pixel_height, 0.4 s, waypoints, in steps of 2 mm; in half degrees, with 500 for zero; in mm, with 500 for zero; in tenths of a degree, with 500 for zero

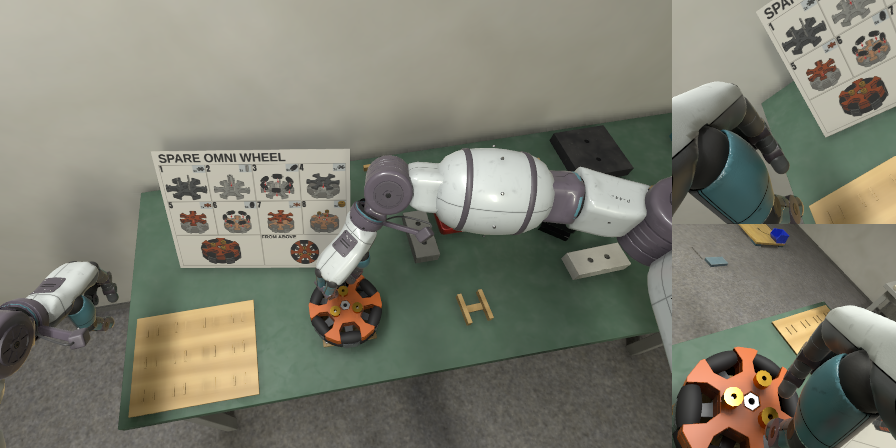R -11 778 315, -3 100 -2, -78 -3 -63, 12, tips 21 35 153, 23 81 155, 8 54 93. L -438 698 243, 0 100 0, 13 0 -99, 14, tips 21 -34 153, 23 -82 155, 8 -54 93. Base. Camera 1687, -3 86 51, 100 3 0

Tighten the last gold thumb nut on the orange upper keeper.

R341284455501501500508t500493502i500508501m499501508 L107307495499500501499t500500500i500500500m500500500 B500500500
